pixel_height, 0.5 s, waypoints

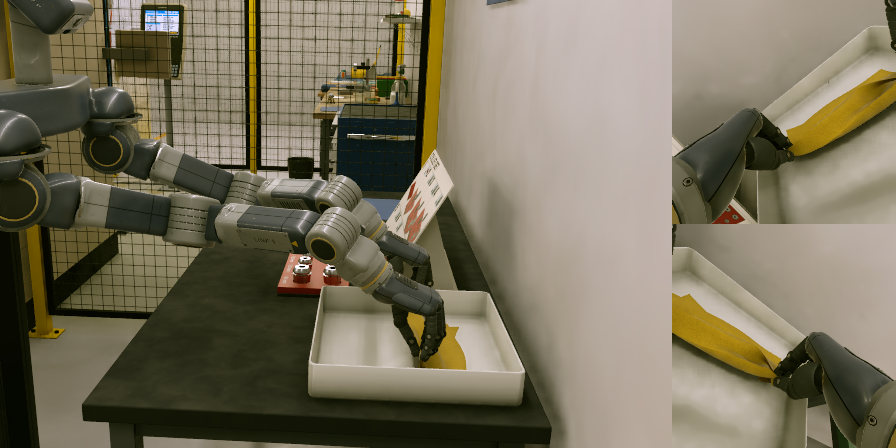R 151 488 1022, 17 99 -1, 98 -17 -5, 0, tips 15 36 125, 21 49 125, 5 50 127, -12 47 122, -28 49 110. L 156 490 1226, 16 99 -1, -99 16 4, 0, tips 15 -39 126, 21 -51 126, 3 -52 126, -12 -47 122, -28 -49 109. Base. Camera 554, 1 27 96, 100 -2 0

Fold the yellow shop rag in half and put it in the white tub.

R423343071500500500500t506541478i497478488m500486492r500500500l500500500 L414296070500500498500t506456476i498524488m502512494r500501500l500500500 B500500500
